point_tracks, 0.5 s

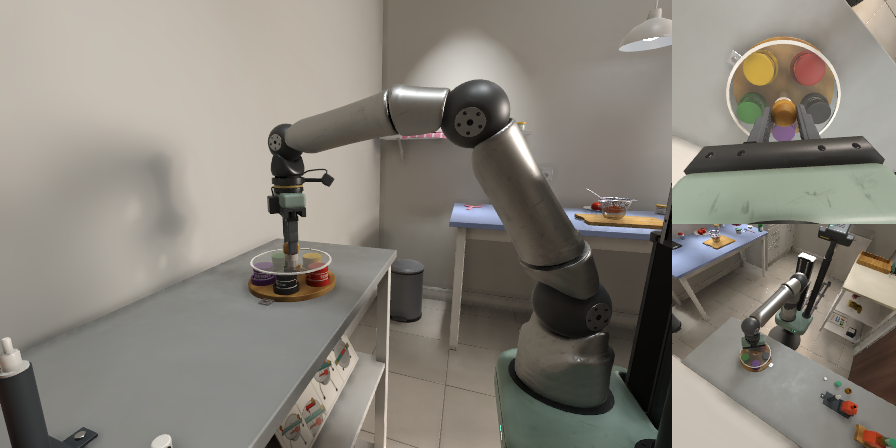R -101 49 726, 1 98 21, 34 19 -92, 35. Base. Camera 288, -1 -98 -21
0: (287.7, 191.1, 0.701)
1: (287.4, 241.8, 0.751)
2: (292.7, 248.0, 0.700)
base: (0.000, 0.000, 0.000)

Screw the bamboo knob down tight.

0: (287.9, 190.8, 0.701)
1: (284.3, 241.3, 0.754)
2: (296.4, 248.0, 0.698)
